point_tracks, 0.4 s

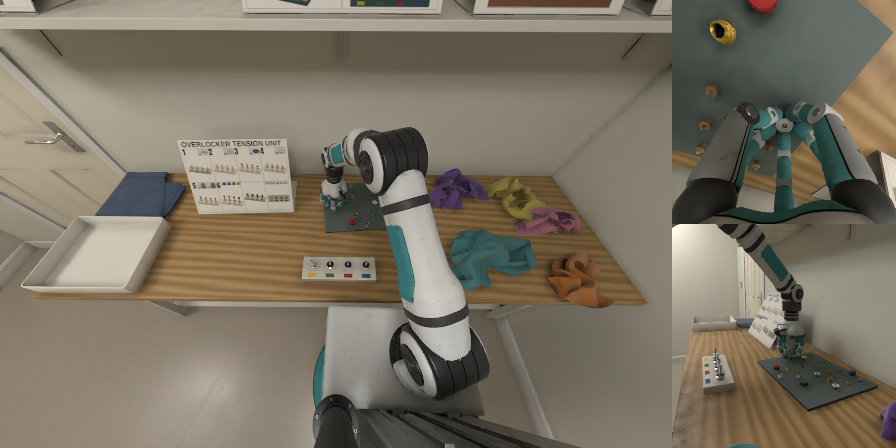R -8 -88 974, 0 56 83, -93 -31 21, 20, tips 0 -17 147, 17 -6 146, 11 15 146, -11 15 147, -17 -6 147. Camera 782, 0 -56 -83
0: (333.1, 183.2, 0.875)
1: (337.5, 204.1, 0.970)
2: (328.9, 201.4, 0.979)
3: (0.000, -0.017, 0.147)
4: (0.017, -0.006, 0.146)
5: (0.011, 0.015, 0.146)
6: (-0.011, 0.015, 0.147)
7: (-0.017, -0.006, 0.147)

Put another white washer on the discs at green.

0: (333.1, 180.6, 0.864)
1: (335.8, 201.5, 0.960)
2: (330.6, 199.9, 0.965)
3: (0.000, -0.014, 0.145)
4: (0.012, -0.003, 0.144)
5: (0.009, 0.012, 0.144)
6: (-0.008, 0.010, 0.144)
7: (-0.012, -0.004, 0.144)
